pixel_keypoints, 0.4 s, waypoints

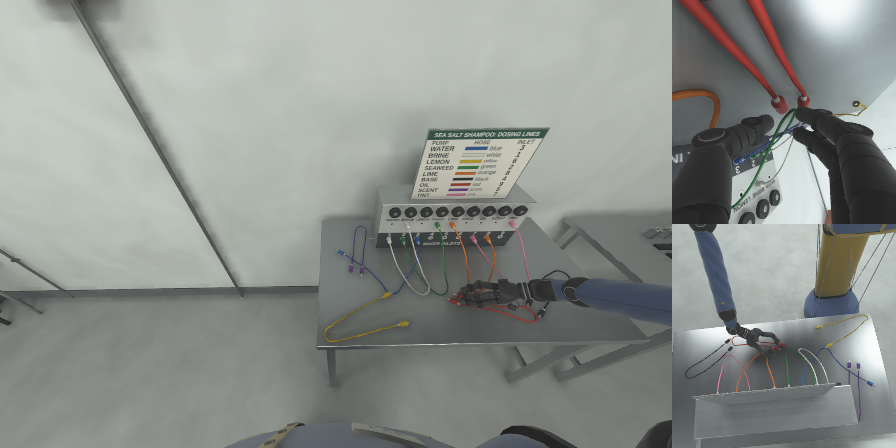R 542 287 934, -77 22 60, -52 32 -79, 25, tips 0 -25 176, 15 23 178, -15 23 178. Base. Camera 1746, -1 -73 -68

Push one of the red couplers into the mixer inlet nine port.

R660602513627598516627610506t500500500i500501500m500500500 B500500500
